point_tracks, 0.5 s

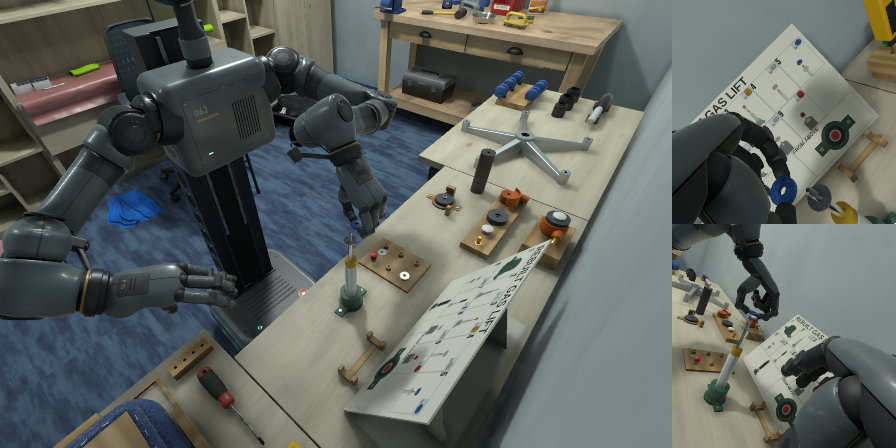R -231 123 587, 36 47 80, 91 -36 -20, 96, tips 17 -13 122, 29 106 123, 6 107 125, -18 107 121. L 48 8 705, 5 74 67, -57 -53 63, 9, tips 17 -27 107, 25 -62 109, 6 -44 70, -13 -41 63. Base. Camera 1525, -4 -73 -69
0: (141.0, 270.1, 0.490)
1: (170.8, 306.4, 0.598)
2: (227.8, 284.4, 0.575)
3: (0.017, -0.013, 0.122)
4: (0.029, 0.106, 0.123)
5: (0.006, 0.107, 0.125)
6: (-0.018, 0.107, 0.121)
10: (358.0, 178.2, 0.624)
11: (354.1, 223.0, 0.714)
12: (362.9, 230.7, 0.696)
13: (0.017, -0.027, 0.107)
14: (0.025, -0.062, 0.109)
15: (0.006, -0.044, 0.070)
16: (-0.013, -0.041, 0.063)
base: (0.000, 0.000, 0.000)

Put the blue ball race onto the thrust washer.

0: (141.1, 269.9, 0.490)
1: (170.8, 306.3, 0.598)
2: (227.9, 284.2, 0.575)
10: (350.0, 188.8, 0.633)
11: (347.5, 232.0, 0.723)
12: (355.4, 239.3, 0.706)
13: (0.018, -0.028, 0.107)
14: (0.025, -0.060, 0.108)
15: (0.006, -0.044, 0.068)
16: (-0.013, -0.041, 0.061)
